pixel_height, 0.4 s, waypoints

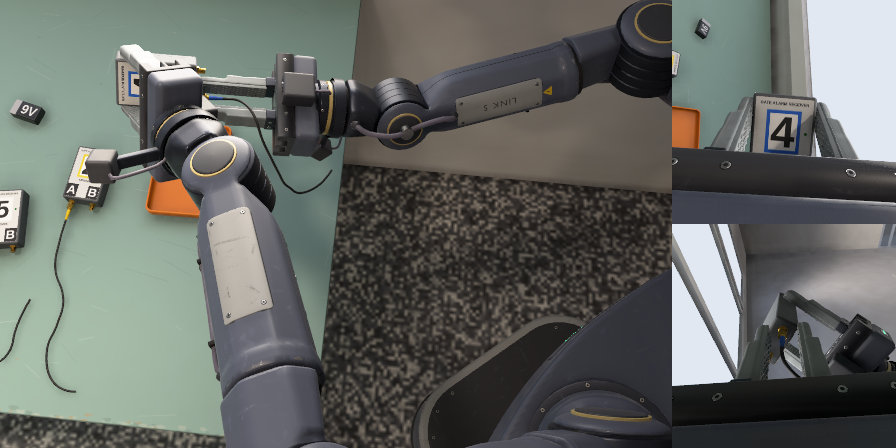R -146 696 407, -97 -22 -4, 4 -2 -100, 24. L -224 660 407, -57 39 72, 16 -81 57, 54. Camera 975, 0 94 34, 100 0 0

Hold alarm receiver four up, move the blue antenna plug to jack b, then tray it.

R210099279494499500476 L132081316500500500490
